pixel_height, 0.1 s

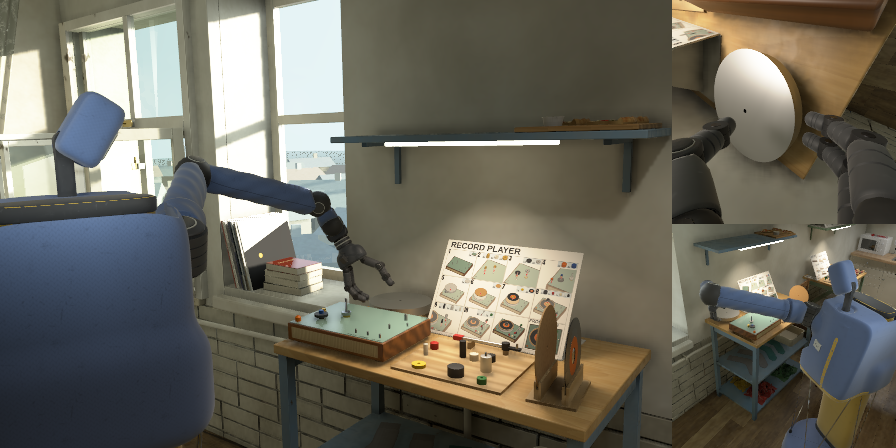R 105 551 2036, 49 85 -21, -77 53 34, 90, tips 0 -76 176, 15 37 178, -15 37 179. Base. Camera 623, 0 15 99, 100 3 0

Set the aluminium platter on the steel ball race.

R371291068500500500499t500500500i500499500m500500500 B500500500
